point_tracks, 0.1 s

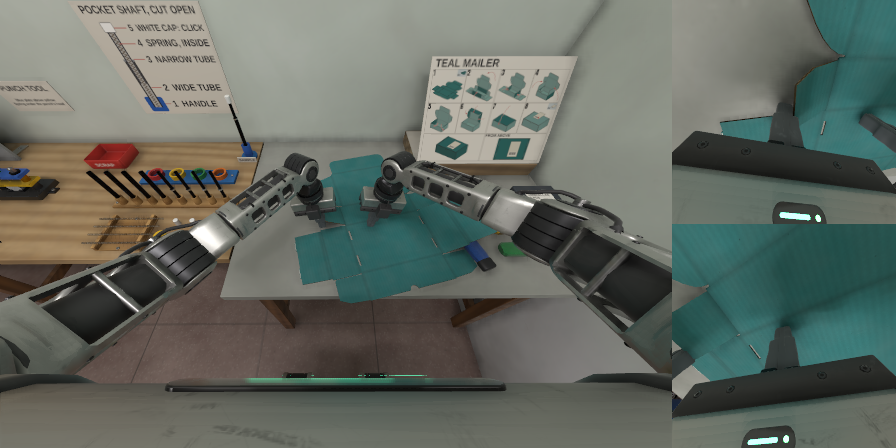R 105 -7 668, -17 57 80, 99 8 15, 0. L -41 -4 665, 17 56 81, 99 -12 -12, 0. Base. Head 0 55. Camera 1325, 0 -57 -82
0: (383.9, 193.6, 0.572)
1: (366.8, 220.5, 0.667)
2: (373.3, 221.0, 0.670)
10: (310.6, 195.0, 0.568)
11: (324.3, 221.4, 0.664)
12: (317.8, 222.2, 0.666)
base: (0.000, 0.000, 0.000)
head: (-0.001, 0.960)

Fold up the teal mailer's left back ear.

0: (389.5, 192.9, 0.566)
1: (365.3, 219.9, 0.658)
2: (384.7, 221.2, 0.667)
10: (309.5, 196.3, 0.565)
11: (323.3, 221.3, 0.664)
12: (316.7, 223.0, 0.665)
head: (-0.003, 0.958)
